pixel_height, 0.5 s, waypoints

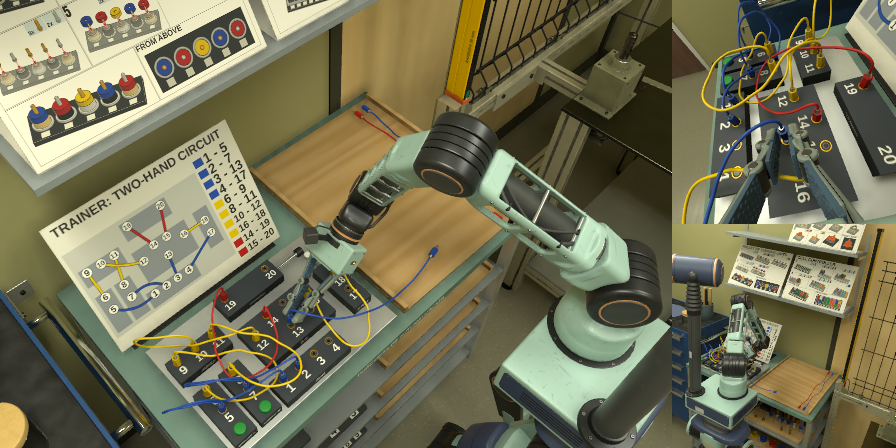R -65 1124 641, -50 71 -49, -70 -1 71, 13. Base. Camera 1208, 1 80 61, 100 -1 0

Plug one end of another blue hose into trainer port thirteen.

R296312072500500500487 B500500500
